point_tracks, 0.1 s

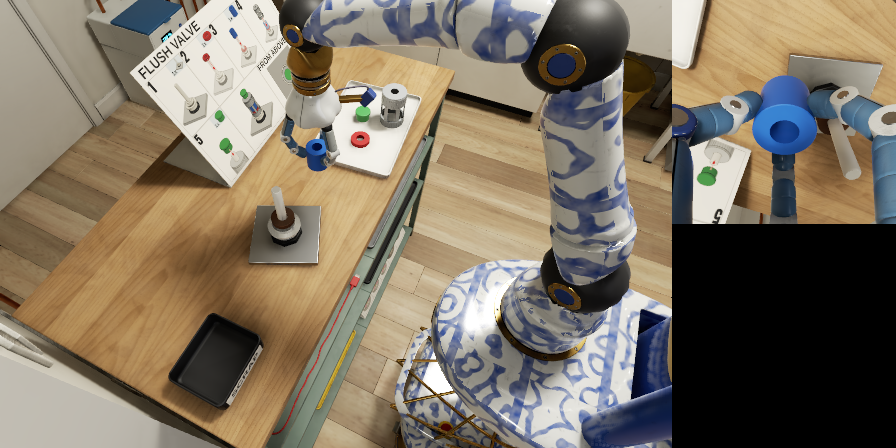R -35 -136 786, 2 54 84, -43 76 -48, 35, tips 0 -25 146, 22 13 145, -22 12 146. Base. Camera 761, -3 -54 -84
0: (311.9, 97.7, 0.685)
1: (322.7, 139.1, 0.799)
2: (309.2, 159.3, 0.773)
3: (0.000, -0.025, 0.146)
4: (0.022, 0.013, 0.145)
5: (-0.022, 0.012, 0.146)
base: (0.000, 0.000, 0.000)

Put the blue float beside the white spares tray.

0: (333.0, 94.9, 0.723)
1: (339.7, 137.3, 0.833)
2: (329.8, 151.0, 0.815)
3: (0.000, -0.009, 0.139)
4: (0.002, 0.002, 0.135)
5: (-0.001, 0.000, 0.135)
